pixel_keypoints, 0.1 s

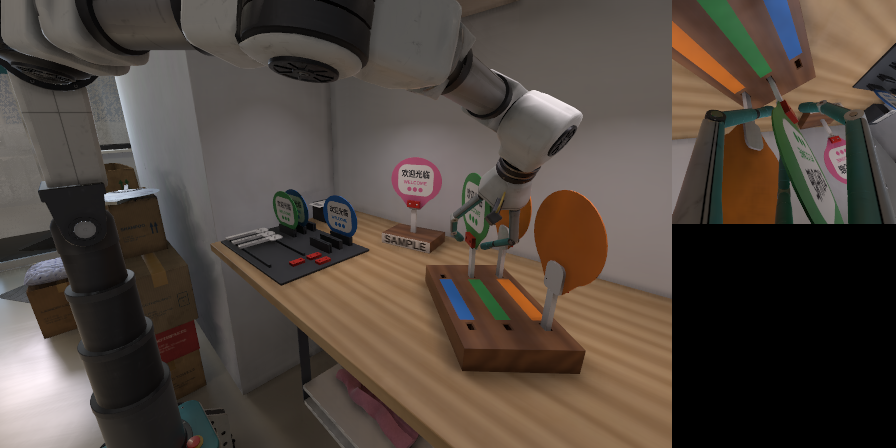R 307 29 678, 7 57 82, -48 -70 53, 37, tips 0 -22 199, 27 16 199, -18 10 199. Base. Camera 1209, -4 -95 -31

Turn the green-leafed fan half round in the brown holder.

R656436509648513488630492491t500500500i497498500m499501500
